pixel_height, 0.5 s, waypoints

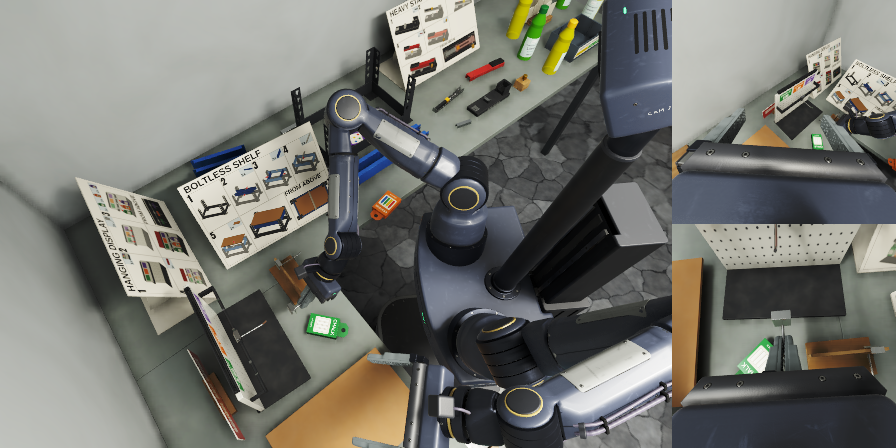R -121 1037 355, -49 80 -35, -59 -1 81, 3. L 29 671 76, -84 50 19, 22 0 98, 110. Base. Camera 1149, -3 87 50, 100 3 0

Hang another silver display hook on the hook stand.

R286341180500505498497 L369398477500500500500 B500500500
